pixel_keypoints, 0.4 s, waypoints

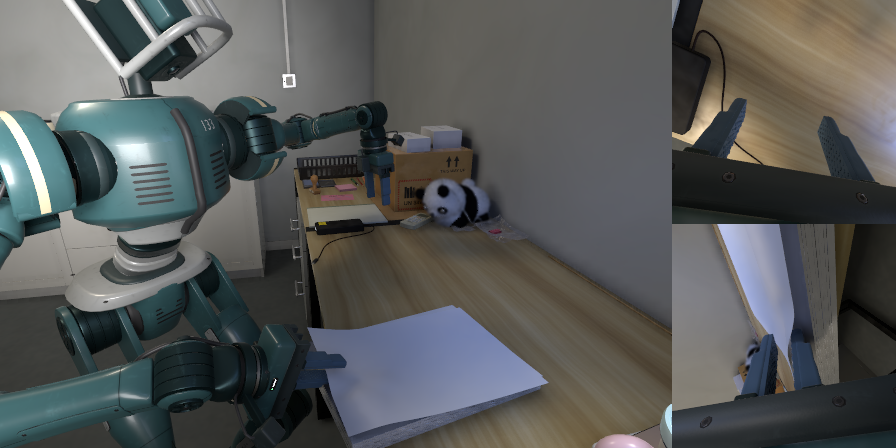R -4 206 562, 78 19 59, -35 92 18, 15. L 111 -72 1041, 12 92 37, 39 30 -87, 72. Camera 429, -3 -94 -34

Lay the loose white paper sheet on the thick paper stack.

R383732453472707459462745460 L537390500549464500533452500
